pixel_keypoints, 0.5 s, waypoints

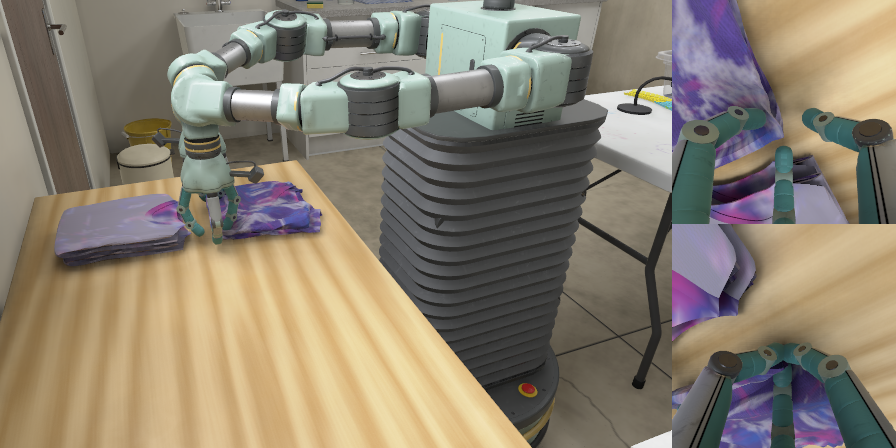R -266 -62 1102, 0 87 49, 63 -38 68, 1, tips 0 -7 146, 4 3 147, -12 5 146. L -224 10 972, 1 88 48, 37 44 -82, 39, tips 0 27 147, 23 -14 146, -24 -14 147. Base. Camera 509, 0 -87 -49

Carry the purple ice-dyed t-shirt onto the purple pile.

R365373500365460494380450506t500520487i473483476m526487481 L367403490378507488372483493t500500500i500500500m500500500 B500500500
